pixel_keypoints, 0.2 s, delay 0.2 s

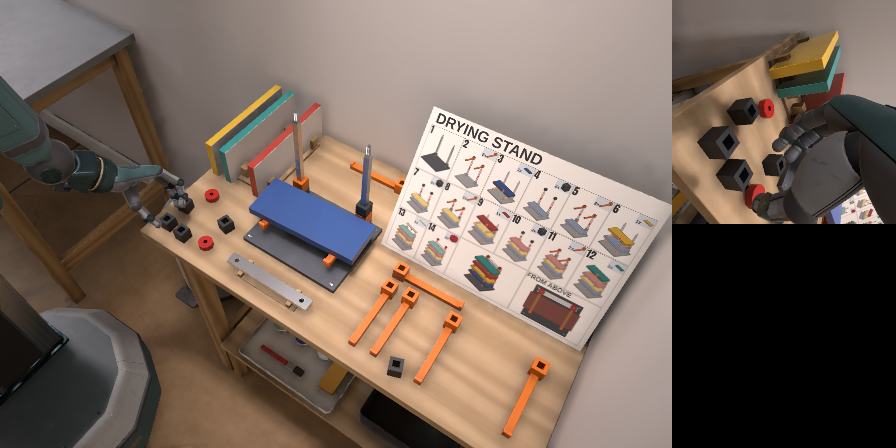R -337 -25 1022, 42 75 52, 54 -66 52, 45, tips 15 17 124, 24 77 126, 6 77 126. Base. Camera 874, 1 -61 -79

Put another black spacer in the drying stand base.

R303427531327514528351479530t500500500i500500500m500500500 B500500500
